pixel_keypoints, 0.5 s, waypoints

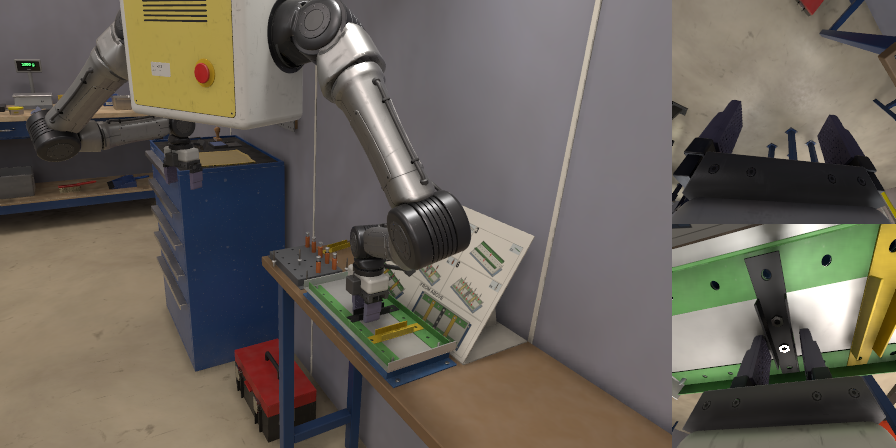R 69 199 1125, -3 94 35, 47 32 -82, 38. L -458 -128 1477, -3 94 35, 85 21 -48, 94. Base. Camera 625, 3 -94 -35

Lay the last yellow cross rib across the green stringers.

R531545500521607502535626498 L345376500 B500500500
